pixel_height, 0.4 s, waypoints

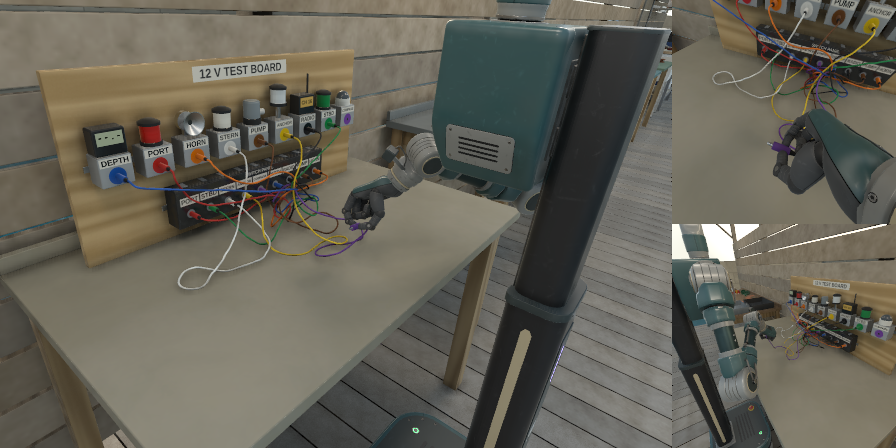R 68 450 844, -24 89 -37, -73 9 68, 0, tips 19 35 106, 19 56 108, 7 45 62, -10 44 56, -22 42 50. Base. Camera 557, 2 46 89, 100 -5 0

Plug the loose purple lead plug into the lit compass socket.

R363203127494533492501t502517490i503484489m500500500r500499499l500500500 B500501500
